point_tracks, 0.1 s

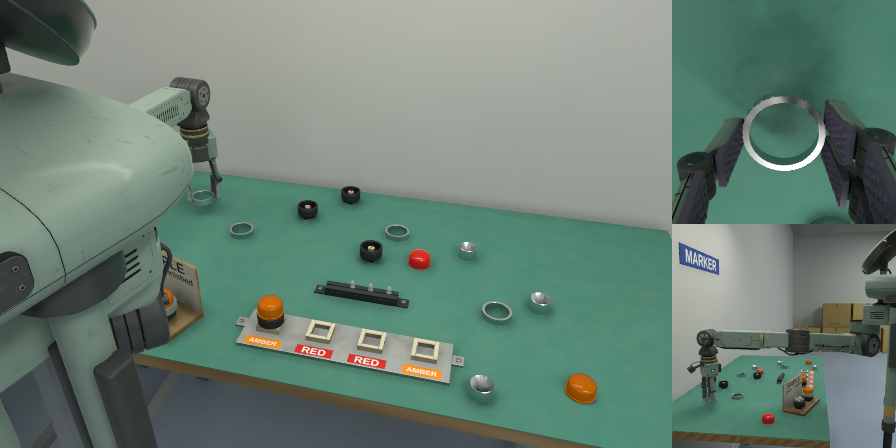R -326 -79 1391, -1 85 52, 89 -23 39, 54. Base. Camera 716, 1 -85 -52
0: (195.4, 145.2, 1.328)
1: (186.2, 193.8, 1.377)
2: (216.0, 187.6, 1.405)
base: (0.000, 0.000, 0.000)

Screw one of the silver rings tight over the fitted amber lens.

0: (198.3, 140.5, 1.287)
1: (190.7, 190.9, 1.335)
2: (217.3, 184.3, 1.365)
